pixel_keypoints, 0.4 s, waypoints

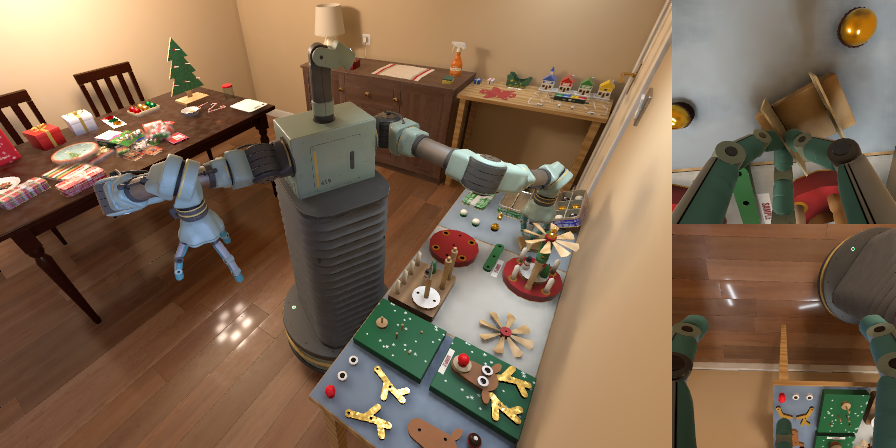R -287 92 795, 6 76 65, 90 -31 29, 142, tips 0 -82 147, 71 41 147, -71 41 147. L 657 43 1142, 6 76 65, 97 10 -21, 0, tips 0 9 147, 6 -5 147, -6 -5 146. Base. Camera 849, -6 -76 -64

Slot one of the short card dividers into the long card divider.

R363499500344574500412539500 L704445511693488512690488509t500491496i490507494m509506494 B500500500
